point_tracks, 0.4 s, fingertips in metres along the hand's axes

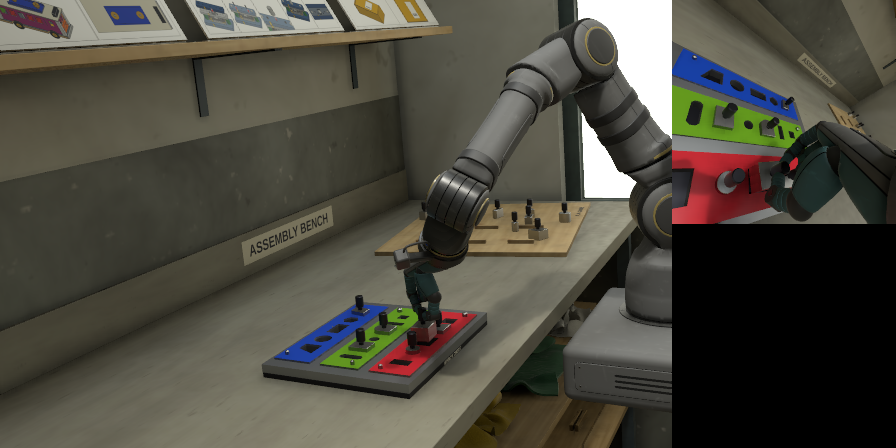R 125 134 1120, 10 97 24, -30 -20 93, 3, tips 14 26 91, 15 47 92, 5 37 53. Base. Camera 433, -10 -97 -21
0: (416.9, 235.9, 1.092)
1: (426.6, 320.3, 1.109)
2: (419.9, 315.2, 1.131)
3 thumb: (0.014, 0.026, 0.091)
4 index: (0.015, 0.047, 0.092)
5 middle: (0.005, 0.037, 0.053)
base: (0.000, 0.000, 0.000)

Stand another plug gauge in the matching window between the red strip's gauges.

0: (419.3, 237.5, 1.095)
1: (427.2, 321.5, 1.114)
2: (422.4, 316.7, 1.133)
3 thumb: (0.015, 0.031, 0.088)
4 index: (0.016, 0.042, 0.090)
